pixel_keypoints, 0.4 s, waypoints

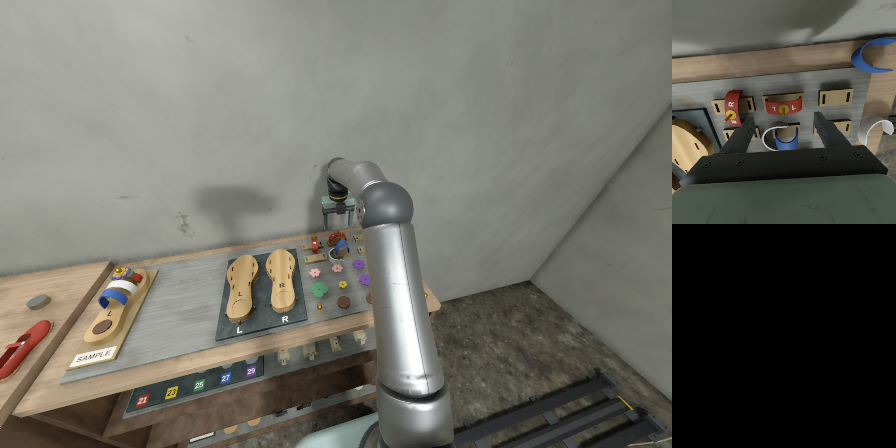R 8 3 857, 0 80 60, 97 -15 20, 84. Base. Camera 624, 0 -80 -60

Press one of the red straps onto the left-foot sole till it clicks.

R501460502488503504514498503 B500501500
